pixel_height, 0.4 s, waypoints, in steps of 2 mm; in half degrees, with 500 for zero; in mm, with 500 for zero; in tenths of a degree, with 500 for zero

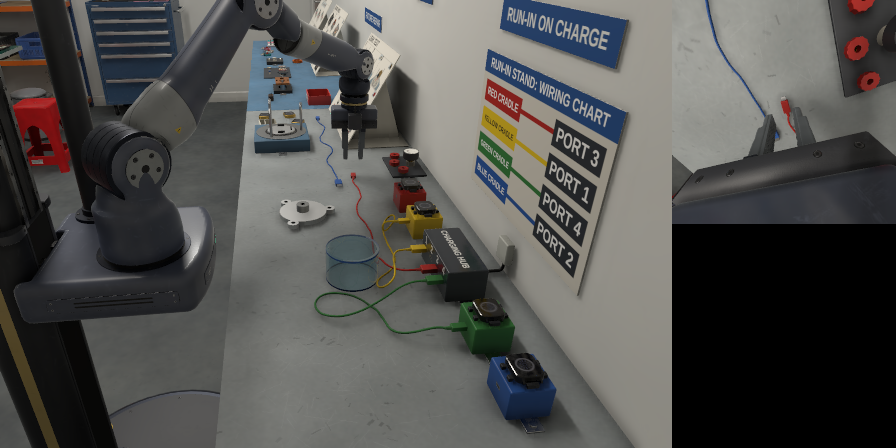R 43 467 1245, -1 100 0, 100 1 4, 27. Base. Camera 1379, 0 47 88, 100 0 0

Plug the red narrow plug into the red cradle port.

R352172432500503500500 B500500500
